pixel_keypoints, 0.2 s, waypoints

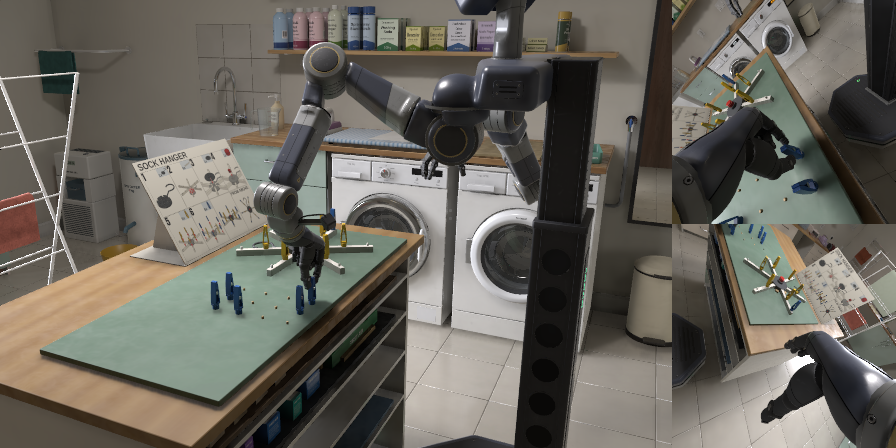R 333 -151 1928, 0 96 30, -94 10 -32, 96, tips 15 -12 123, 21 106 124, 4 106 125, -13 107 122, -28 104 102. L -54 124 1394, 1 96 29, -43 27 -86, 8, tips 15 -30 124, 16 -63 126, 6 -43 74, -10 -41 66, -21 -39 60. Base. Camera 603, -1 -95 -30

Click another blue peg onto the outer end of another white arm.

R610366500625422500591426500 L474508501473588503478582499t500496500i500505500m500500500r500500500l500500500 B500500500
